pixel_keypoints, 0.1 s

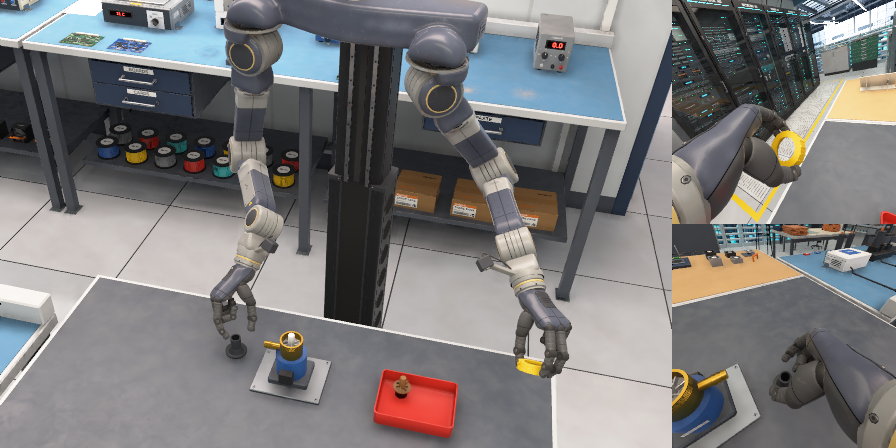R -211 227 1515, 21 97 11, -89 24 -38, 25, tips 15 19 124, 15 75 125, 7 43 74, -10 40 66, -21 39 60. L 366 261 1298, -17 99 4, -50 -12 86, 50, tips 16 -13 124, 24 -78 125, 6 -78 125, -10 -43 56, -22 -42 51. Base. Camera 1167, 4 -80 -60

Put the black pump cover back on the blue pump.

R386577505409653505389662505t500500500i500500500m500500500r500500500l500500499 L707614500685702495707715505t500481497i500509498m499509498r500500500l501501501 B500500500
